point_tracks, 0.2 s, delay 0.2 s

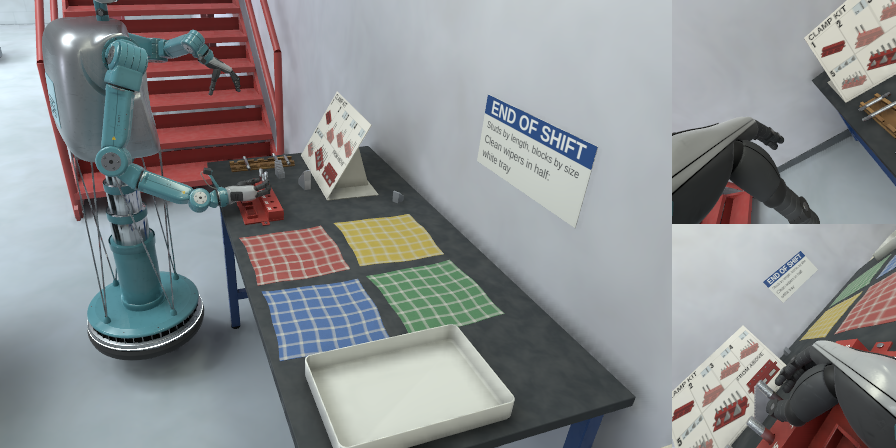R -252 -143 1791, 48 -41 77, 88 25 -41, 22, tips 15 28 124, 21 65 125, 4 65 125. L -452 -541 2141, -2 87 49, -84 25 -49, 96, tips 15 12 123, 21 -106 124, 4 -106 125. Base. Camera 834, 2 -87 -49
0: (238.8, 194.1, 1.699)
1: (255.7, 179.6, 1.800)
2: (265.9, 182.3, 1.783)
3: (0.015, 0.028, 0.124)
4: (0.021, 0.065, 0.125)
5: (0.004, 0.065, 0.125)
10: (221.2, 59.3, 2.083)
11: (210.0, 91.5, 2.113)
12: (236.9, 87.8, 2.169)
13: (0.015, 0.012, 0.123)
14: (0.021, -0.106, 0.124)
15: (0.004, -0.106, 0.125)
base: (0.000, 0.000, 0.000)

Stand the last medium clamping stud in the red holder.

0: (236.9, 181.4, 1.668)
1: (253.5, 169.0, 1.773)
2: (264.1, 171.2, 1.756)
10: (221.2, 59.3, 2.082)
11: (210.0, 91.5, 2.113)
12: (236.9, 87.8, 2.169)
